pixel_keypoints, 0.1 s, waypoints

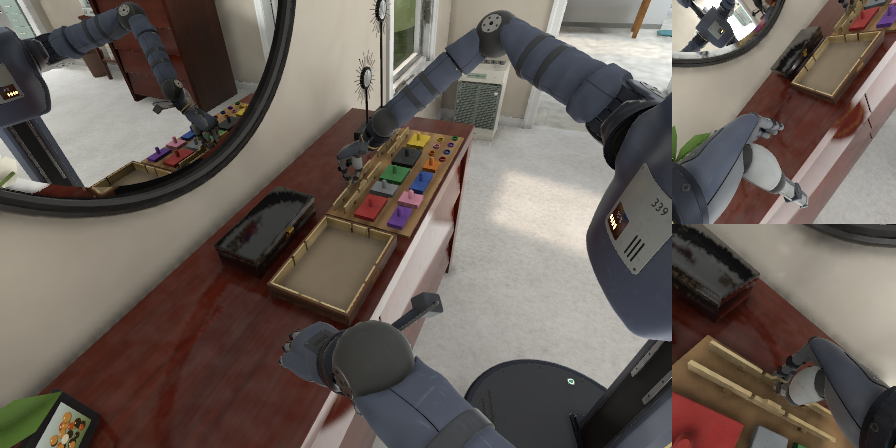R 45 -135 1132, 7 76 65, -87 -27 41, 1, tips 15 36 125, 23 51 126, 6 53 124, -10 40 61, -21 40 55. L -6 217 533, 8 76 65, 64 46 -62, 96, tips 15 12 123, 21 -106 124, 4 -106 125, -13 -107 122, -28 -104 102. Base. Camera 1461, -9 -75 -65

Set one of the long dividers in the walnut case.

R512378499516432501512431498t501510497i501499499m500498499r500500498l500500499 L486651501 B500500500
